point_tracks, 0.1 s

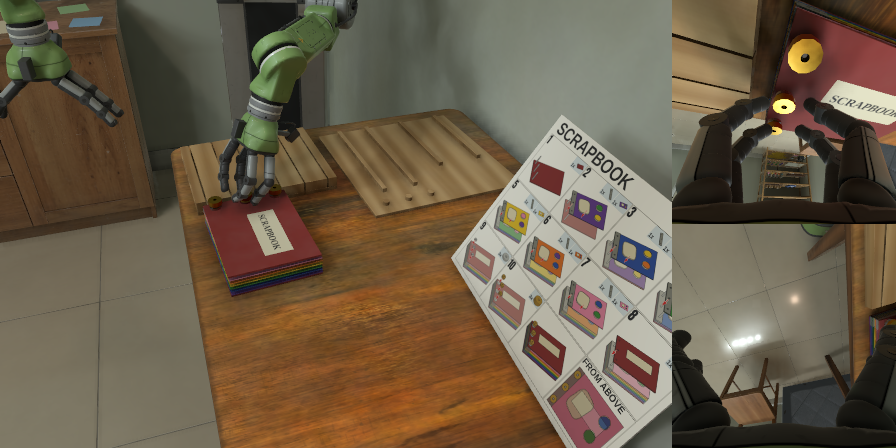R -490 -175 1011, 0 81 59, 100 -2 3, 126, tips 18 -100 127, 18 103 129, -18 101 129, -18 -103 128. L -180 -62 1073, -33 88 35, 58 48 -66, 37, tips 18 29 147, 18 -24 146, -18 -22 147, -18 22 146. Base. Camera 654, 0 -81 -59
0: (36.2, 57.4, 0.940)
1: (15.1, 124.6, 1.009)
2: (99.0, 123.3, 1.013)
3: (0.018, -0.100, 0.127)
4: (0.018, 0.103, 0.129)
5: (-0.018, 0.101, 0.129)
6: (-0.018, -0.103, 0.128)
10: (256.9, 129.9, 1.031)
11: (246.0, 196.5, 1.054)
12: (231.7, 183.0, 1.091)
13: (0.018, 0.029, 0.147)
14: (0.018, -0.024, 0.146)
15: (-0.018, -0.022, 0.147)
16: (-0.018, 0.022, 0.146)
base: (0.000, 0.000, 0.000)

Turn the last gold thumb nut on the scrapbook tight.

0: (36.2, 57.4, 0.940)
1: (15.0, 124.6, 1.008)
2: (99.0, 123.3, 1.013)
3: (0.018, -0.101, 0.127)
5: (-0.018, 0.102, 0.129)
6: (-0.018, -0.102, 0.128)
10: (250.5, 124.9, 1.017)
11: (244.7, 192.2, 1.049)
12: (231.2, 179.5, 1.084)
13: (0.018, 0.025, 0.147)
14: (0.018, -0.024, 0.147)
15: (-0.018, -0.023, 0.147)
